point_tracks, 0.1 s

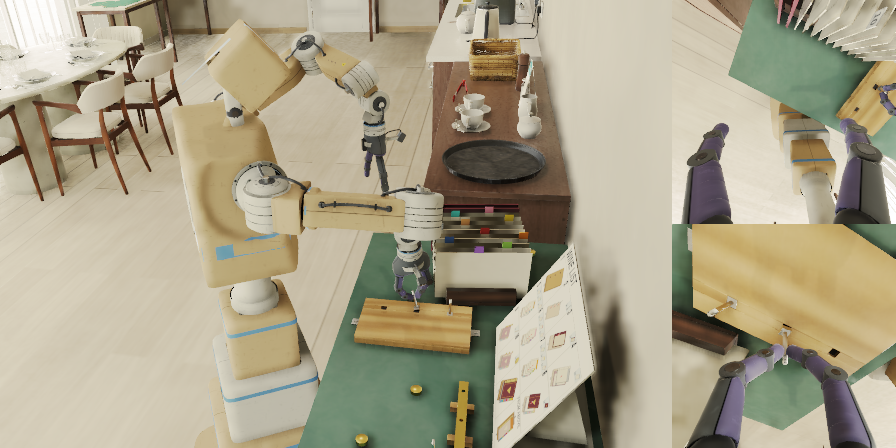R 201 180 1587, 15 74 66, -97 25 -6, 1, tips 0 -8 146, 0 10 146. L 111 -116 1732, 6 87 48, 30 45 -84, 126, tips 0 75 146, 0 -74 147. Base. Camera 1007, -6 -87 -48
0: (410.1, 260.7, 1.508)
1: (417.6, 292.5, 1.587)
2: (409.6, 294.7, 1.586)
3: (0.000, -0.008, 0.146)
4: (0.000, 0.010, 0.146)
10: (373.9, 141.1, 1.674)
11: (384.5, 192.1, 1.670)
12: (366.0, 171.6, 1.794)
13: (0.000, 0.075, 0.146)
14: (0.000, -0.074, 0.147)
base: (0.000, 0.000, 0.000)

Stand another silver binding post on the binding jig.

0: (410.6, 260.7, 1.512)
1: (417.3, 292.8, 1.591)
2: (409.8, 294.8, 1.590)
3: (0.000, -0.001, 0.143)
4: (0.000, 0.000, 0.142)
10: (373.9, 141.1, 1.674)
11: (384.6, 192.1, 1.671)
12: (366.1, 171.6, 1.794)
